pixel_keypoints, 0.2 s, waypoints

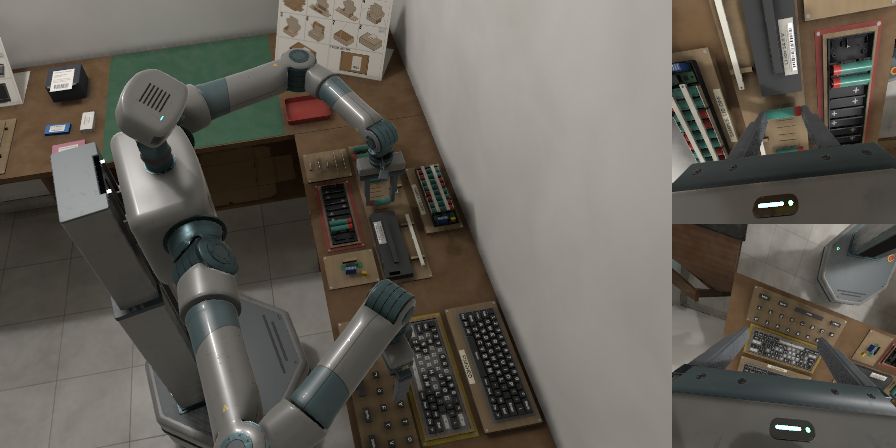R 102 294 1202, 3 60 80, -37 -73 57, 128. L 131 -76 1731, 4 60 80, -98 17 -8, 64. Base. Camera 2191, -4 -60 -80

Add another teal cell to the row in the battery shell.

R550671500563757500533664500 L527420487516464488539458488 B500500500
